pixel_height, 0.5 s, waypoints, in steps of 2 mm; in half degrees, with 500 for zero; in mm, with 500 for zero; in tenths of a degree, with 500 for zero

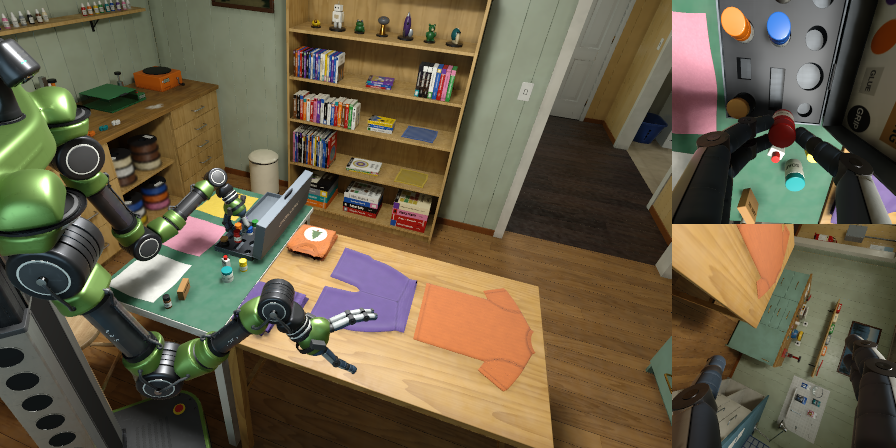R 103 774 602, 94 31 15, 24 -89 39, 126, tips 0 -75 146, 12 74 147, -12 74 147. L -337 978 1273, 0 100 -1, 94 0 -33, 20, tips 0 18 145, 12 -19 147, -12 -18 146. Base. Camera 1895, 3 58 81, 100 -6 0

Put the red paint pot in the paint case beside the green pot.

R359341560 L264214452501500500485t500490497i500509497m500507498 B500500500
